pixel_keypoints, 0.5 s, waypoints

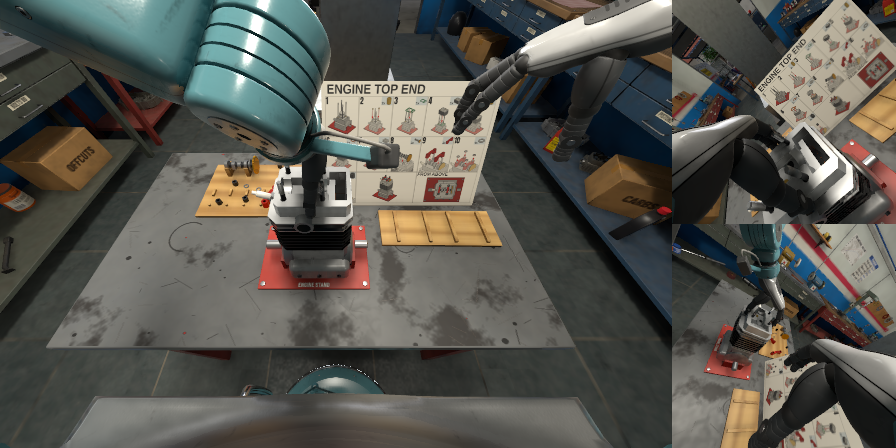R 217 -109 281, 0 58 82, -86 -41 29, 96, tips 16 -12 123, 21 105 124, 4 106 126. L -38 -60 354, -5 57 82, 0 82 -57, 77, tips 15 -1 125, 21 -92 126, 5 -93 125. Base. Head 0 55. Camera 496, 0 -57 -82

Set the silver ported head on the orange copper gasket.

R764172495723390500625350495t500500501i500501500m500500500 L471328491473471503477414484t502463497i498526499m500512499 B500500500 E499500
